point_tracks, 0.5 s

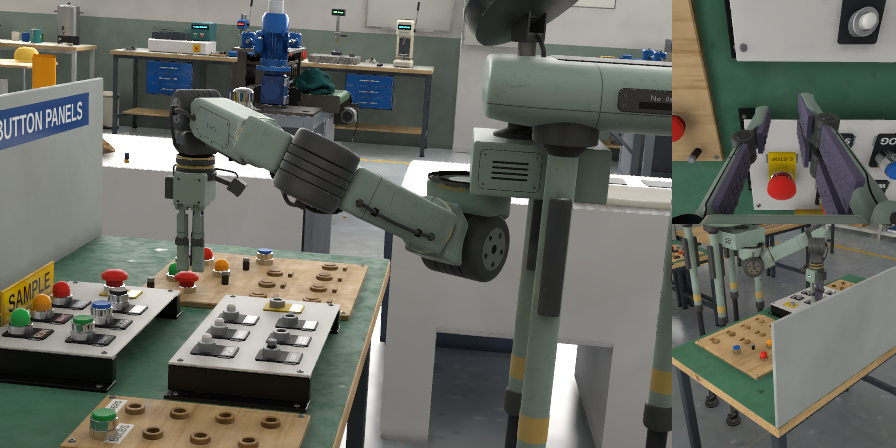R -237 56 1739, -5 98 20, -12 19 -97, 26. Base. Camera 532, 6 -98 -20
0: (194.0, 185.8, 1.715)
1: (195.8, 253.8, 1.761)
2: (188.8, 260.1, 1.716)
base: (0.000, 0.000, 0.000)

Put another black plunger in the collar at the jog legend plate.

0: (166.2, 172.4, 1.822)
1: (168.1, 236.7, 1.869)
2: (160.8, 242.3, 1.824)
